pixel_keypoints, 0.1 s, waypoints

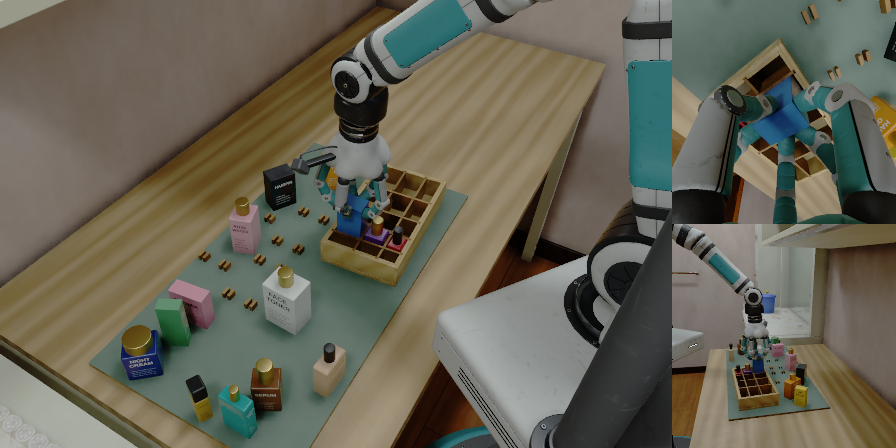R 29 -37 1008, -3 68 73, 43 -65 62, 24, tips 0 -23 146, 26 -8 145, 8 16 144, -8 16 144, -28 -9 146. Base. Camera 1545, 1 -73 -69

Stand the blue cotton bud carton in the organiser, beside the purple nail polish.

R518386523512479519519464511t500526483i465512476m505474488r497471485l535509477 B500500500
